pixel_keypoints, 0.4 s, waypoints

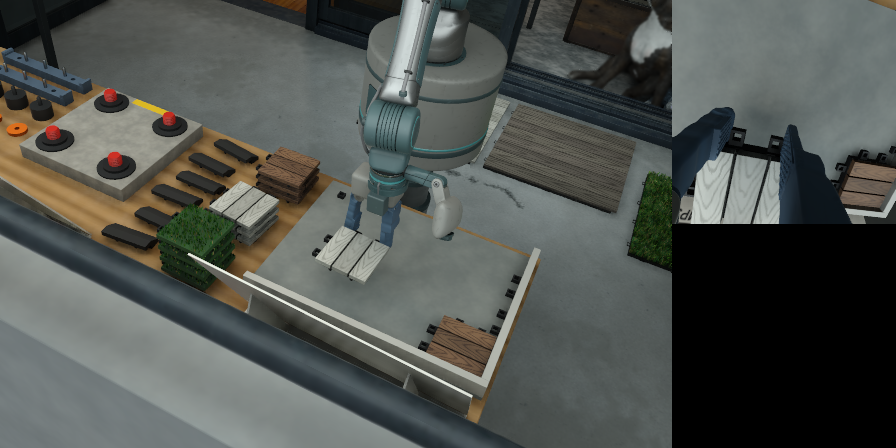R 86 31 1179, -1 74 67, 86 35 -37, 56. Base. Camera 919, 8 -72 -68

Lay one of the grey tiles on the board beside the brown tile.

R603506472578570472612590475
